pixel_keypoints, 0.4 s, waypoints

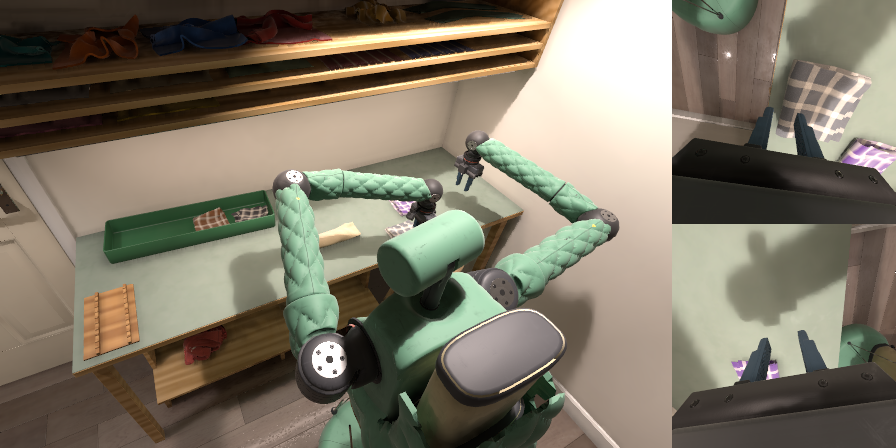R 542 -166 1563, -4 74 67, 52 59 -62, 39. L 324 36 1437, -5 73 68, -44 -63 65, 30. Base. Camera 1045, 4 -74 -68

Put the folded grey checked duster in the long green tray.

L583491520
